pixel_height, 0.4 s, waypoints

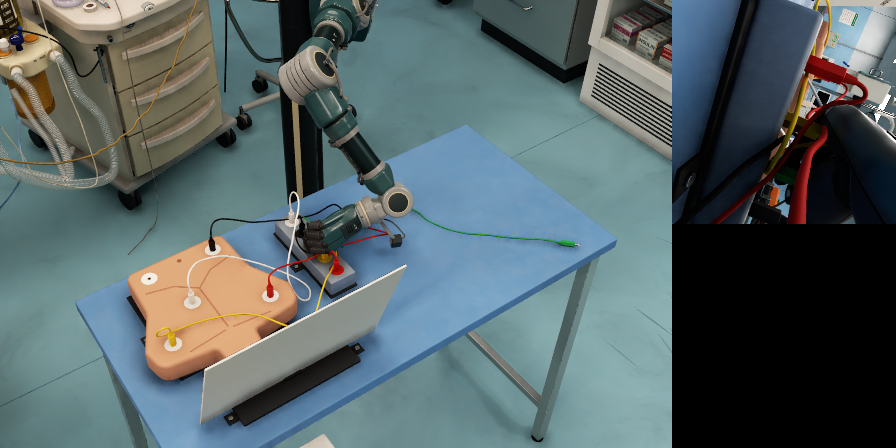R -85 1278 1288, -86 37 35, -38 -1 -93, 0, tips 10 53 102, 21 42 105, 6 46 60, -10 43 56, -22 41 51. Base. Camera 1340, -1 69 72, 100 1 0

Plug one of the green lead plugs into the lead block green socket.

R306239058505497503500t511513487i504486484m500498503r500500500l500500500 B500500500
